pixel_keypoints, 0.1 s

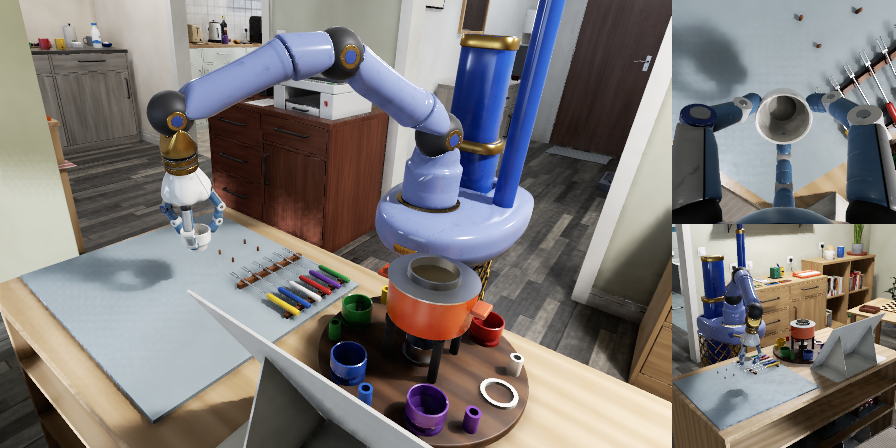R -282 17 858, -4 79 61, 94 24 -26, 52, tips 0 -34 146, 29 17 146, -29 17 146. Base. Camera 531, 6 -90 -44

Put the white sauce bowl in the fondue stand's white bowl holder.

R354436437350513436377522445t500513496i485490494m518490493 B500500500
